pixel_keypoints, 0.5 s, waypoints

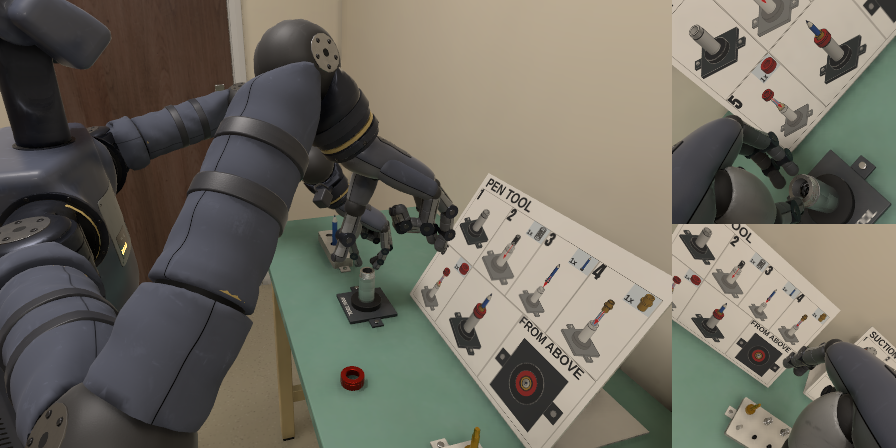R 61 23 515, -1 90 43, 95 -13 28, 96, tips 15 -12 123, 23 106 124, 6 106 125, -10 40 66, -22 39 60. L 62 73 915, -1 90 43, -100 -1 0, 16, tips 15 -30 124, 24 -64 126, 6 -59 124, -11 -43 56, -22 -42 51. Base. Camera 564, 1 -90 -43

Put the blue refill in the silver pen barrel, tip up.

R560373500t500500500i500500500m500500500r500500500l500500500 L521429551506509549532509549t500509500i500491500m501487501r500502508l501502507 B500500500
